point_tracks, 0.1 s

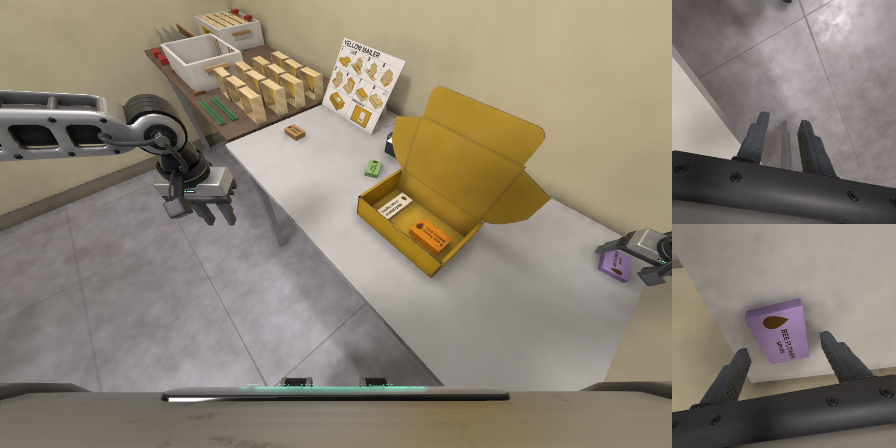R 714 89 564, 27 29 92, -75 -54 39, 80. L -241 -11 475, 0 58 81, -100 0 0, 34. Base. Head 0 54. Camera 541, 0 -58 -81
0: (676.7, 250.2, 0.454)
1: (649.3, 271.5, 0.545)
2: (599.0, 247.2, 0.584)
10: (189.8, 174.2, 0.378)
11: (206.6, 217.7, 0.475)
12: (232.4, 217.6, 0.475)
base: (0.000, 0.000, 0.000)
head: (-0.002, 0.948)

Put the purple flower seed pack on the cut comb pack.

0: (670.9, 252.4, 0.462)
1: (644.9, 273.0, 0.552)
2: (595.5, 248.9, 0.592)
10: (189.7, 174.2, 0.378)
11: (206.6, 217.7, 0.475)
12: (232.4, 217.6, 0.475)
